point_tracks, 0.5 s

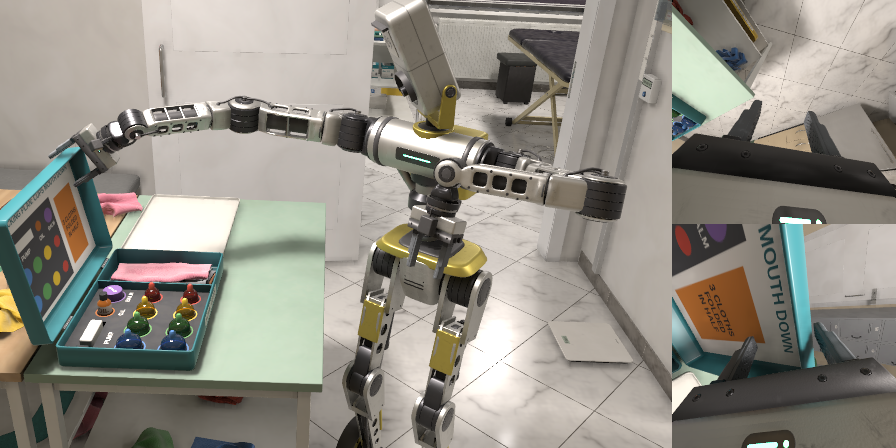R -678 -140 1691, -85 51 16, -52 -75 -41, 80. L 189 91 1430, -23 94 24, 71 33 -62, 60. Base. Camera 955, 5 -90 -43
0: (103.4, 142.4, 1.672)
1: (78.9, 182.7, 1.712)
2: (51.6, 151.7, 1.670)
10: (438.9, 212.5, 1.401)
11: (439.2, 273.1, 1.405)
12: (409.1, 259.0, 1.455)
base: (0.000, 0.000, 0.000)

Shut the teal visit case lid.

0: (100.0, 144.7, 1.674)
1: (75.6, 184.9, 1.713)
2: (48.3, 153.9, 1.672)
10: (438.9, 212.6, 1.401)
11: (439.2, 273.1, 1.405)
12: (409.1, 259.0, 1.455)
